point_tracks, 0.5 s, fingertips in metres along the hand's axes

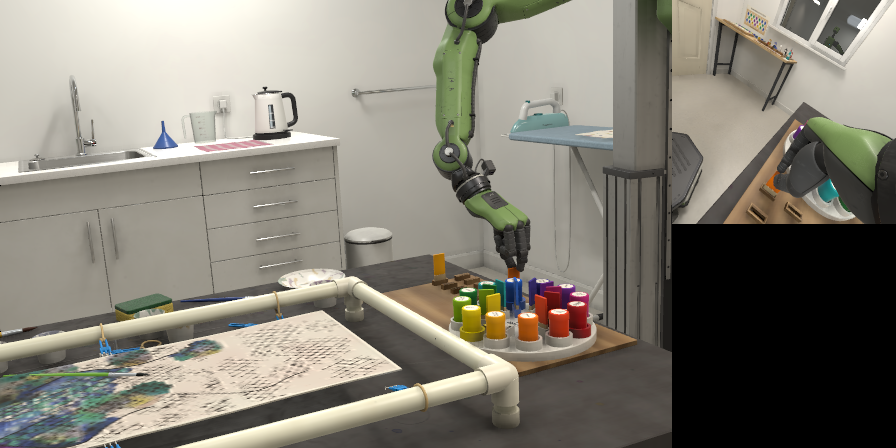R 322 71 1358, 20 96 21, 53 8 -85, 0, tips 15 36 124, 16 55 126, 6 44 74, -10 40 66. Base. Camera 450, -7 -98 -21
0: (504.4, 198.0, 1.332)
1: (510.7, 261.8, 1.366)
2: (518.8, 263.1, 1.349)
3 thumb: (0.015, 0.036, 0.124)
4 index: (0.016, 0.055, 0.126)
5 middle: (0.006, 0.044, 0.074)
6 ring: (-0.010, 0.040, 0.066)
base: (0.000, 0.000, 0.000)

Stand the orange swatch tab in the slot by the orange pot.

0: (506.2, 201.6, 1.336)
1: (510.6, 265.7, 1.368)
2: (518.5, 267.3, 1.351)
3 thumb: (0.016, 0.043, 0.122)
4 index: (0.017, 0.048, 0.124)
5 middle: (0.006, 0.044, 0.071)
6 ring: (-0.010, 0.040, 0.063)
